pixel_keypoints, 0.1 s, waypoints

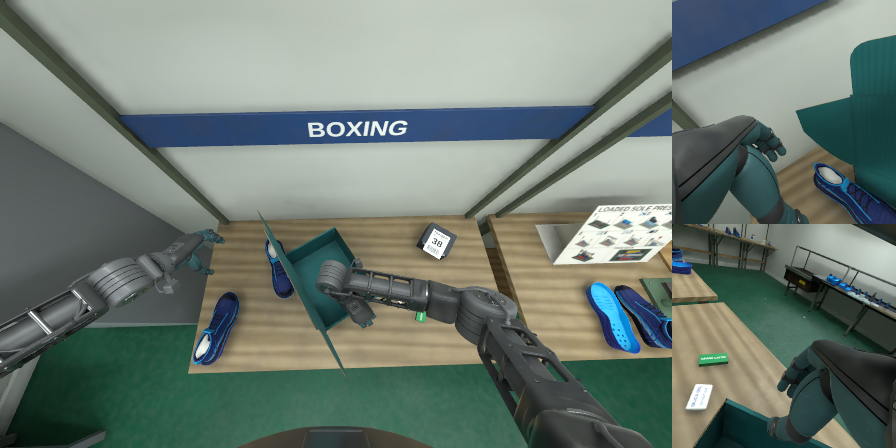R 96 271 741, 22 28 94, 51 78 -35, 34, tips 15 22 124, 21 71 125, 4 71 126, -12 72 122. L -350 92 647, 21 38 90, -10 92 -37, 76, tips 15 -1 124, 21 -92 125, 4 -92 125, -12 -93 122. Base. Head 0 66. Camera 977, 0 -41 -91

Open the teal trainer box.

R525624499523607501533633497t500500500i500499500m500500499r500500500 L336547537367579545377535527t500500499i500499500m500500500r500500500 B500500500
